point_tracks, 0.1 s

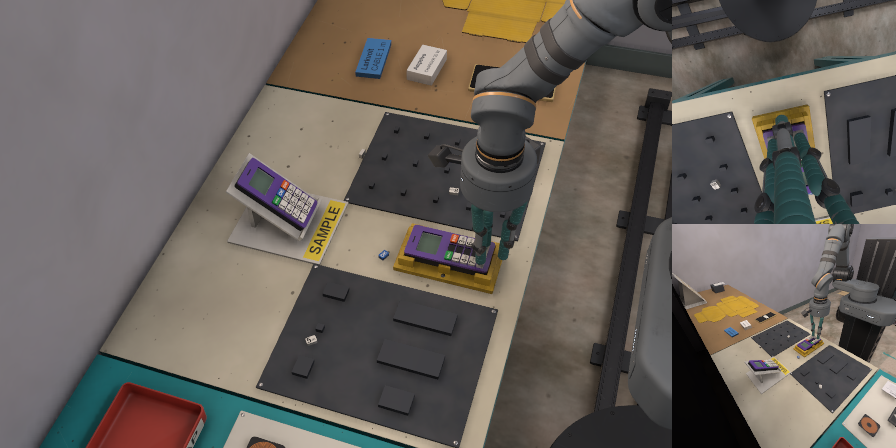R 235 37 1255, 8 65 76, 19 74 -65, 25. Camera 1830, -7 -65 -76
0: (494.4, 194.3, 1.165)
1: (484.7, 236.5, 1.270)
2: (493.8, 258.9, 1.241)

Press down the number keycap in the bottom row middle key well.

0: (491.5, 191.2, 1.164)
1: (484.6, 242.6, 1.260)
2: (493.7, 262.5, 1.226)
